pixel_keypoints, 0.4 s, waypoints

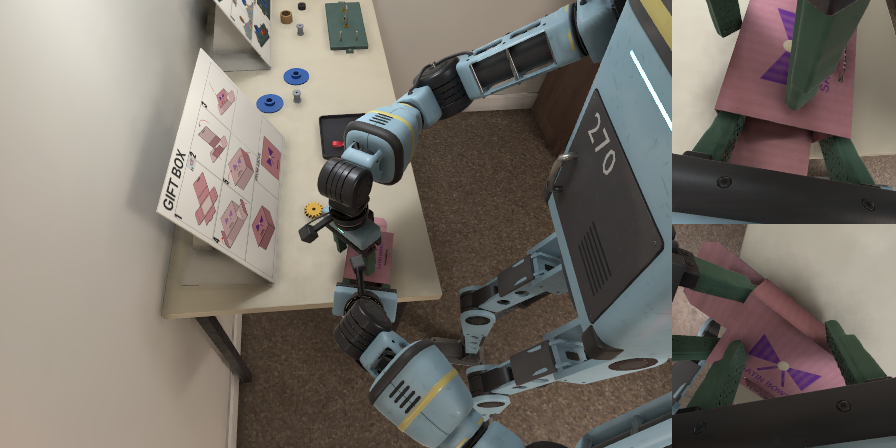R 39 67 847, 11 65 75, -66 -52 55, 72. L 62 122 853, 10 -20 97, 99 11 -8, 64. Base. Camera 1574, 1 -55 -83

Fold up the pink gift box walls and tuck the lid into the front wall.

R512489501532566502503530498 L526636471552604474506597477 B500500500
